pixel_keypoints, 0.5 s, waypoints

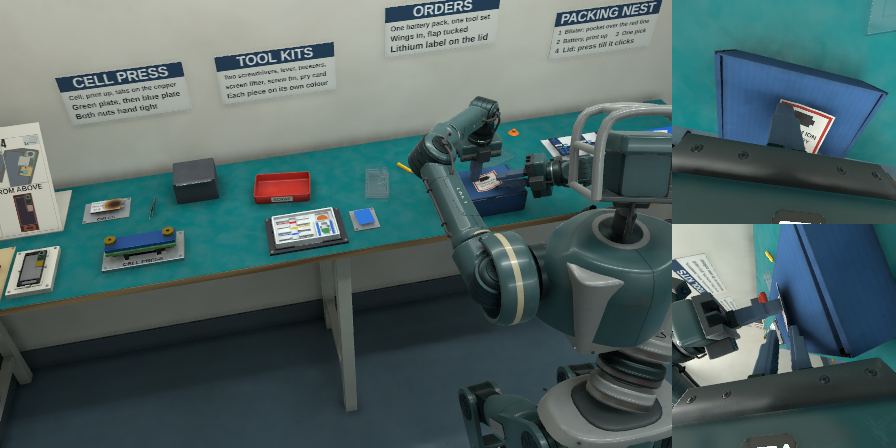R 444 -116 1678, -87 10 49, 38 76 53, 15. L 381 -130 1722, 4 75 66, 98 -16 13, 0. Base. Camera 1119, -5 -76 -65

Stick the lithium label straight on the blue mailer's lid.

R740419480689416476694443485 L642375501640429501633431501 B500500500
